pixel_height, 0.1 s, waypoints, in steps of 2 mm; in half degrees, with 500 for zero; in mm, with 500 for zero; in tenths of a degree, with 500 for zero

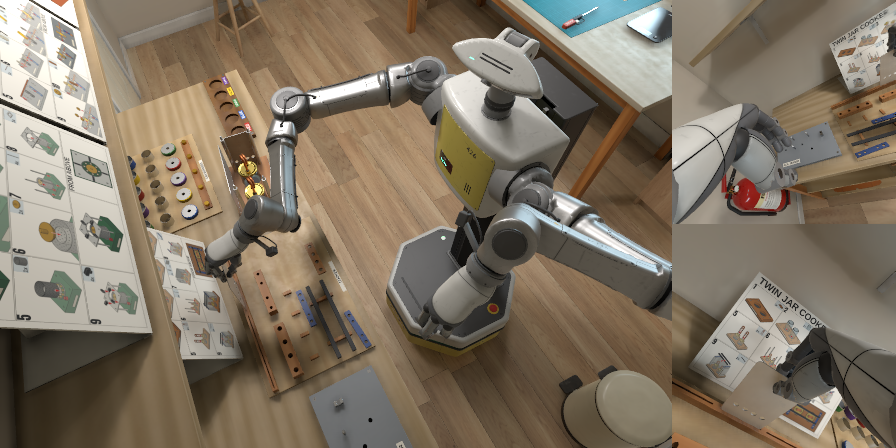R -382 1025 478, -22 97 -10, -89 -24 -39, 0, tips 17 41 134, 26 57 137, 7 58 134, -11 44 63. L 131 807 272, 0 100 0, 76 0 65, 35, tips 14 -25 134, 26 -77 136, 7 -77 135, -11 -43 71. Base. Camera 2061, -7 85 52, 100 8 0

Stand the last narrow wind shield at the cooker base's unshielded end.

R222270528500500500499t501503499i500499500m500500500r500500501 L439316627500500500499t499500500i500501500r500500500 B500500500
